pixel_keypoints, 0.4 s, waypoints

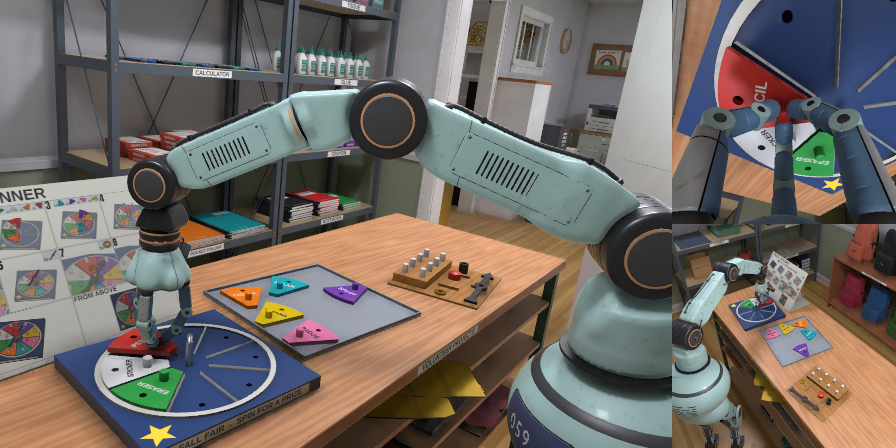R -285 177 886, -11 96 27, 78 25 -58, 9, tips 0 -13 146, 10 6 146, -11 6 146. Base. Camera 502, 10 -96 -27

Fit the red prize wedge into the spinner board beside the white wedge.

R325568503319669500325676506t500510495i488493493m512493493
